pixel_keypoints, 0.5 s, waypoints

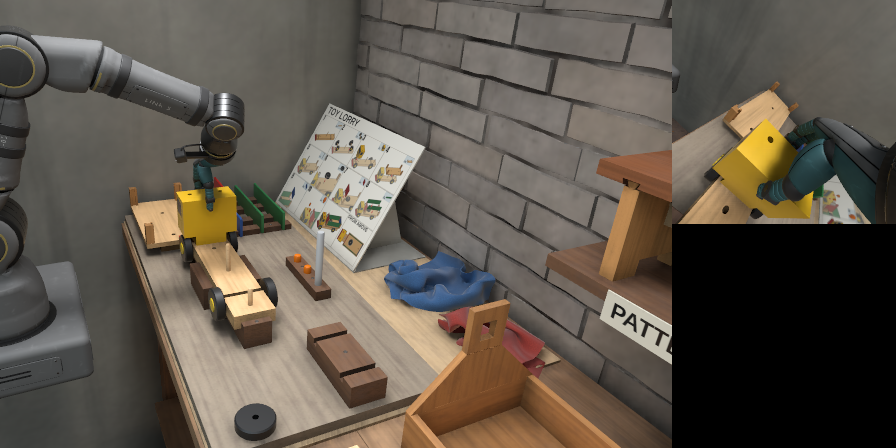R -256 -49 1091, -6 91 41, -44 -40 81, 50, tips 13 6 105, 17 69 105, 4 69 105. Camera 576, 6 -91 -41

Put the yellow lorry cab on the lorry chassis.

R368376502374475499365454504t500495501i501511501m501509501
